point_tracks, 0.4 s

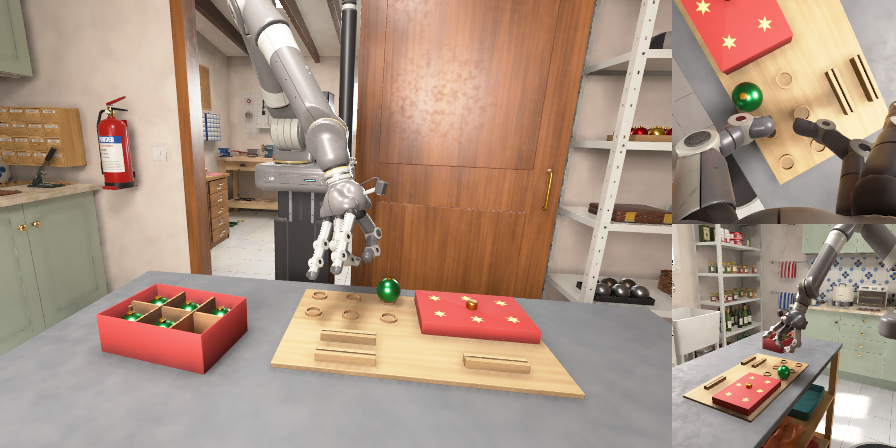R 57 81 741, 27 96 -5, -61 13 -78, 21, tips 0 -23 158, 30 124 157, 0 21 160, -30 125 157. Camera 370, 3 -97 -24
0: (346.4, 207.1, 0.748)
1: (367.1, 259.6, 0.757)
2: (356.5, 263.7, 0.725)
3: (0.000, -0.023, 0.158)
4: (0.030, 0.124, 0.157)
5: (0.000, 0.021, 0.160)
6: (-0.030, 0.125, 0.157)

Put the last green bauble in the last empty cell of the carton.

0: (380.3, 210.1, 0.762)
1: (391.0, 262.3, 0.786)
2: (381.9, 266.6, 0.755)
3: (0.000, -0.024, 0.158)
